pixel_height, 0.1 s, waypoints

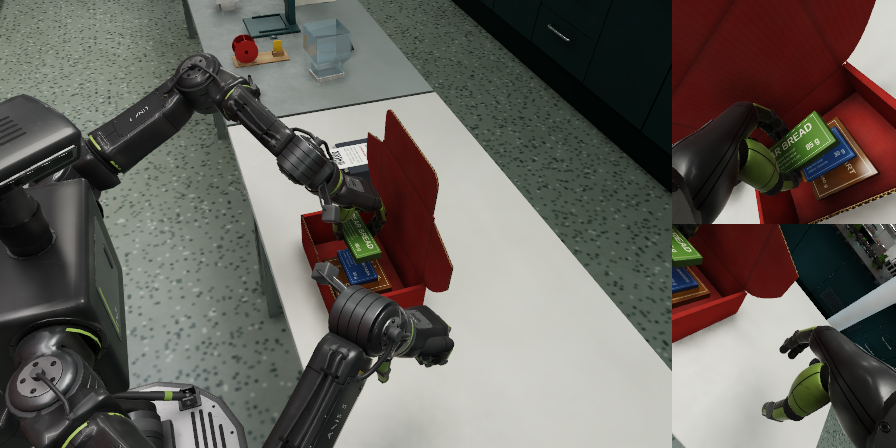R 109 704 445, -1 100 0, 80 1 60, 72, tips 15 3 125, 24 90 125, 6 90 125, -10 40 66, -22 39 60. L 47 747 750, -4 99 10, -95 -1 -30, 45, tips 14 -14 124, 23 -75 125, 6 -72 126, -10 -43 56, -22 -42 51. Base. Camera 866, 1 70 72, 100 -1 0

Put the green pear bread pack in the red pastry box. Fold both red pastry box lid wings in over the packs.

R409364165500498500501t500499500i500500500m500500500r500501499l500500500 L358246089500500500486t499477496i500504499m500520492r500500500l500500500 B500500500
